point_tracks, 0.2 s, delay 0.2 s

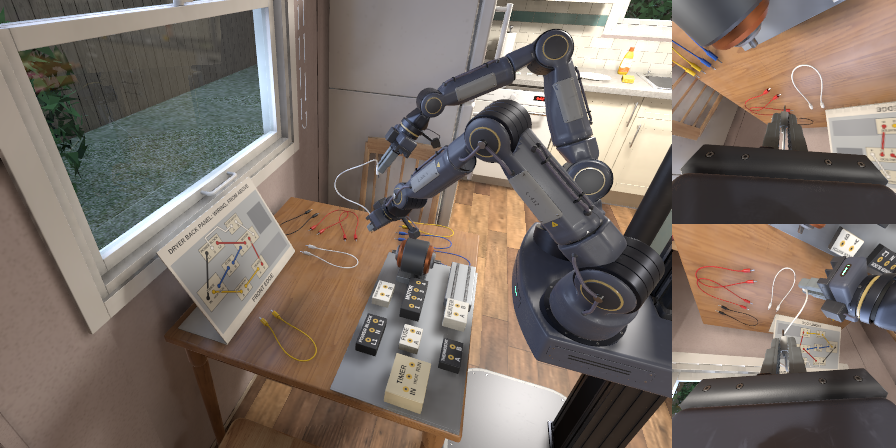R 134 -167 1148, -55 73 42, 8 54 -84, 11. L 113 6 1187, -34 35 87, -79 40 -47, 10. Base. Camera 837, 2 -83 -56
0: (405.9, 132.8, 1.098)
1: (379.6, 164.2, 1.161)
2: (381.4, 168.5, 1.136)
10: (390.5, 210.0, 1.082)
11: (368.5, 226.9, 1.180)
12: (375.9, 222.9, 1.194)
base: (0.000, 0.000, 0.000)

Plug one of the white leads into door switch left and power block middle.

0: (408.7, 165.6, 1.076)
1: (380.7, 196.6, 1.127)
2: (382.5, 200.0, 1.110)
10: (394.1, 231.2, 1.016)
11: (370.4, 248.1, 1.112)
12: (375.0, 244.7, 1.123)
